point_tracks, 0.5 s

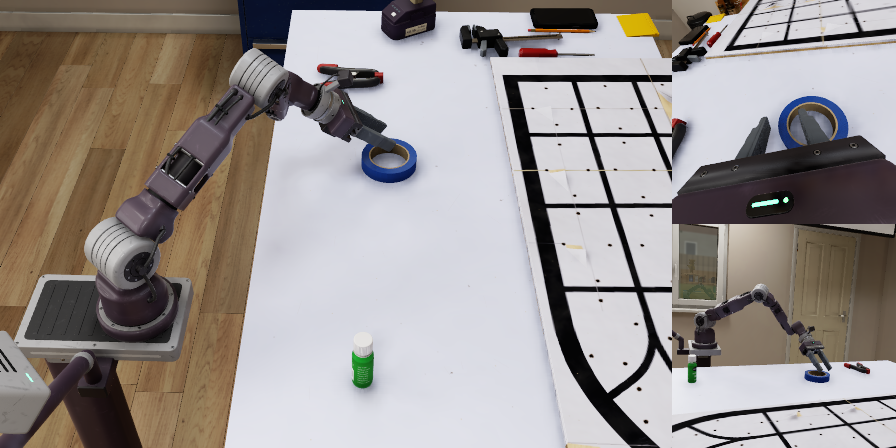R 97 -181 1647, 76 30 58, 26 67 -69, 50. Camera 1073, -1 -71 -70
0: (338.2, 112.3, 1.577)
1: (377.5, 124.5, 1.671)
2: (387.7, 144.8, 1.623)

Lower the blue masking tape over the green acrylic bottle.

0: (338.4, 121.1, 1.592)
1: (377.3, 132.5, 1.686)
2: (387.6, 152.9, 1.638)
